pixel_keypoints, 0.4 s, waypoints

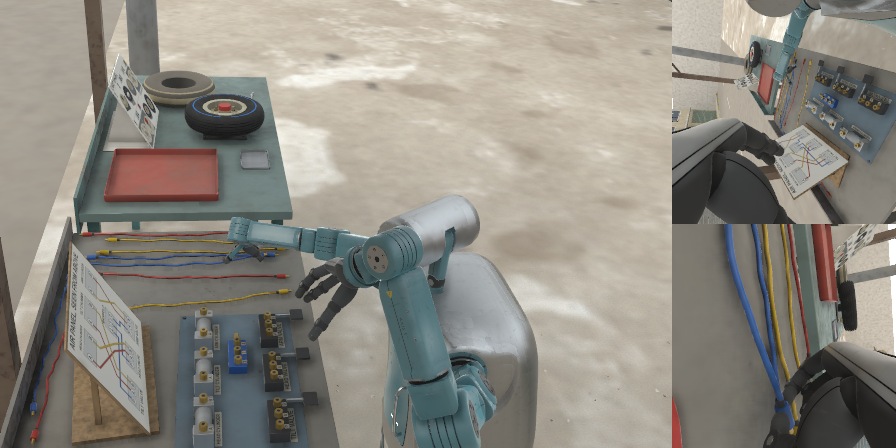R -236 102 2427, 46 63 63, -41 -47 78, 1, tips 17 36 106, 19 59 108, 6 43 65. L -42 147 1286, -62 74 26, 14 44 -89, 96, tips 15 12 123, 21 -106 124, 4 -106 125. Base. Camera 2153, 7 -87 -49

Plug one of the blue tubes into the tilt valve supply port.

R399480486416524486414521483t501507496i500492496m500502497 L519553500 B500500500
